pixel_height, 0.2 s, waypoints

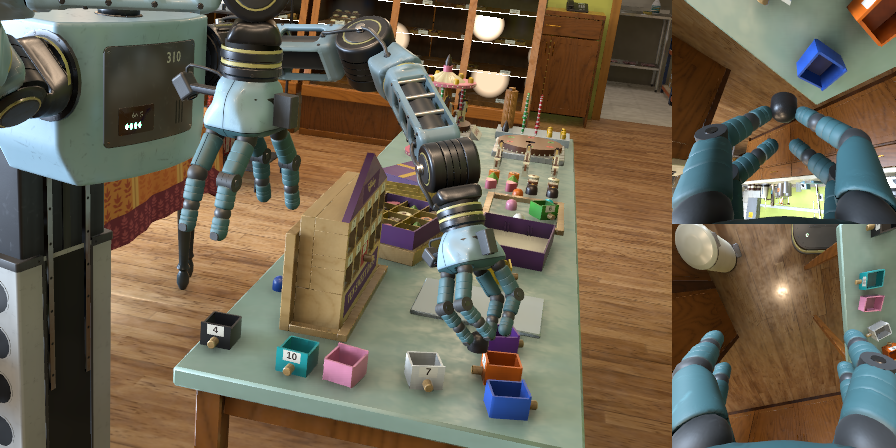R -72 267 827, 0 100 0, 49 0 87, 112, tips 19 -66 131, 19 66 131, -19 66 131, -19 -66 131. L 233 455 985, 27 85 -46, 86 0 51, 20, tips 19 18 130, 19 -18 131, -19 -13 129, -19 13 129. Base. Camera 582, 3 32 95, 100 -9 0

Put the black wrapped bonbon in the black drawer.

R242207315i500500500m500500500 L467326125504518502486t500496499i500506498m500500500r500500500 B500500500
